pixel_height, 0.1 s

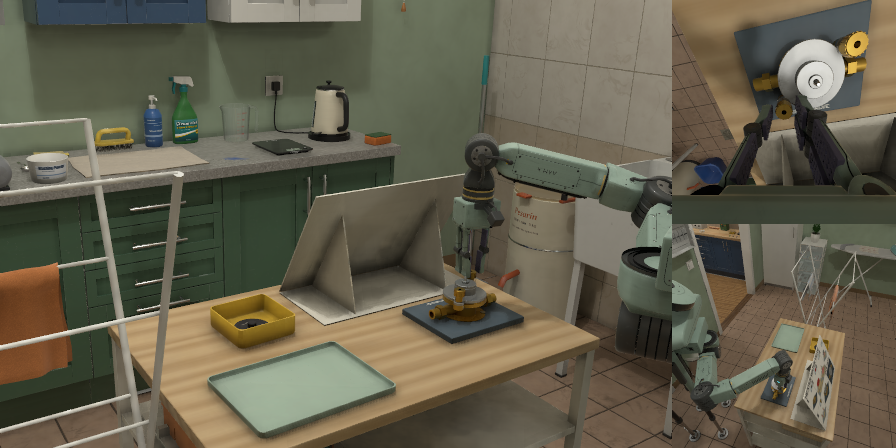R 303 577 1488, 0 100 0, -93 0 -37, 28. Base. Camera 681, 1 31 95, 100 -3 0

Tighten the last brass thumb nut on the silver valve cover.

R471264104500465500500
